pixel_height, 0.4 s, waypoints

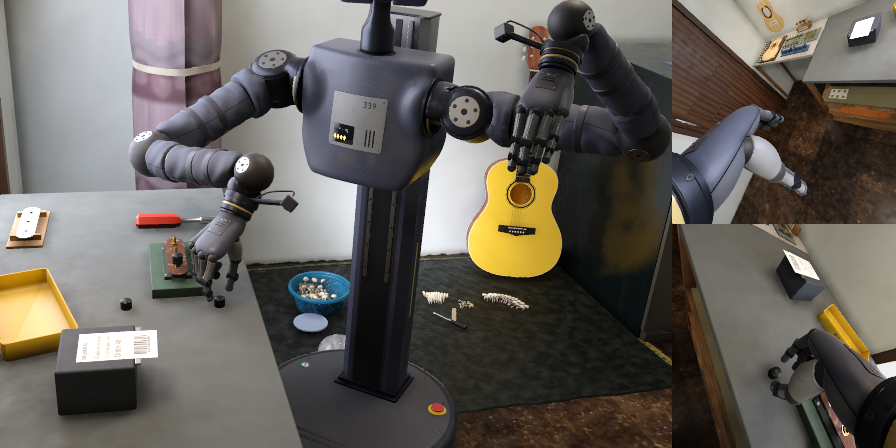R -168 707 1293, 0 100 0, -59 0 -81, 21, tips 15 22 124, 15 72 125, 7 44 74, -10 41 65, -21 38 58. L 325 394 1217, 0 100 0, 45 0 89, 96, tips 15 12 123, 21 -106 124, 4 -106 125, -13 -107 122, -28 -104 102. Camera 740, 2 40 92, 100 -6 0

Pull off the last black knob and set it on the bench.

R205257084500499500500t500500500i500500500m500500500r500500501l500501501 L525154346500500500500
